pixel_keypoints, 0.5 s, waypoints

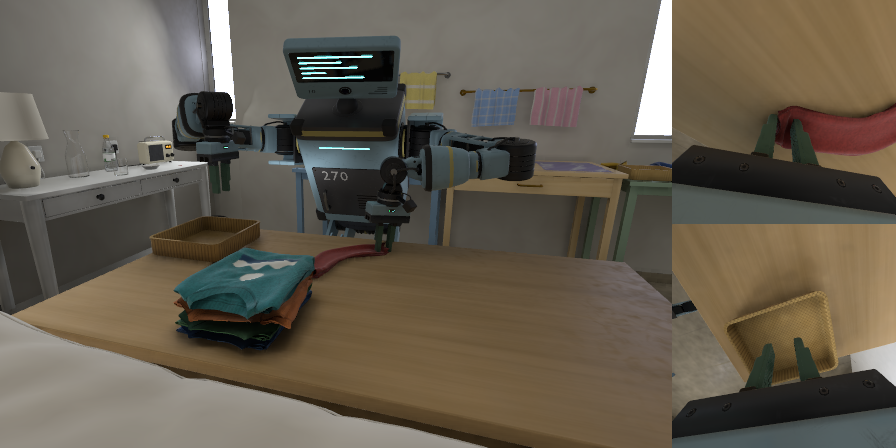R -306 -97 1013, -1 96 27, -39 25 -89, 28. L 128 62 1031, -9 97 24, -96 -2 -28, 20. Base. Camera 354, 0 -96 -27

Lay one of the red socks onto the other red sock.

R382376500 L550469499539534500550534498 B501500500
